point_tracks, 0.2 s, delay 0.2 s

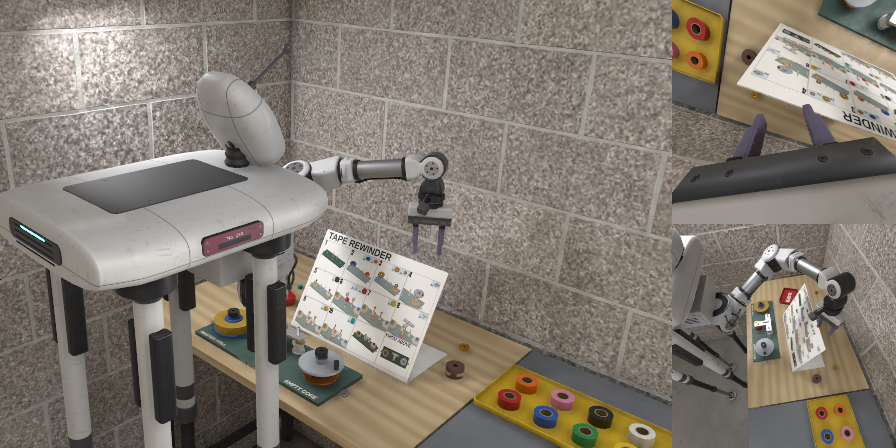R 240 66 1762, -4 95 29, -99 -8 12, 52. Base. Camera 996, 3 -93 -36
0: (429.7, 204.3, 1.727)
1: (439.9, 249.3, 1.758)
2: (412.4, 247.0, 1.766)
base: (0.000, 0.000, 0.000)

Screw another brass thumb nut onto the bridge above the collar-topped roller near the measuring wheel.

0: (434.9, 203.1, 1.733)
1: (444.9, 247.8, 1.765)
2: (417.6, 245.9, 1.772)
